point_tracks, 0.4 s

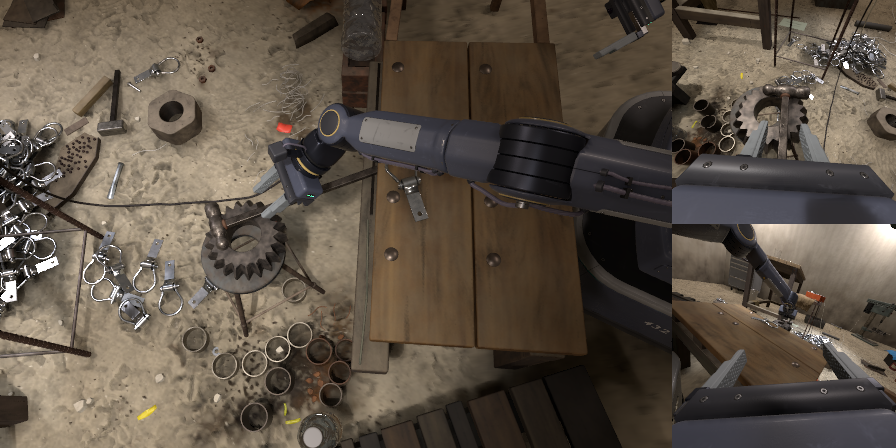R 447 -359 854, -87 49 -6, -49 -87 -5, 110. L -133 -45 900, -67 49 56, -34 -87 36, 45. Camera 1142, -6 -36 -93
0: (642.1, -10.1, 0.861)
1: (602.9, 53.8, 0.858)
2: (569.0, -11.4, 0.851)
10: (304.2, 163.1, 0.832)
11: (259.0, 184.6, 0.911)
12: (268.9, 214.1, 0.888)

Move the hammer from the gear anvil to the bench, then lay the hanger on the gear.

0: (642.2, -10.0, 0.861)
1: (603.0, 53.9, 0.858)
2: (569.2, -11.3, 0.851)
10: (301.5, 174.7, 0.864)
11: (258.0, 194.5, 0.943)
12: (267.5, 223.2, 0.920)
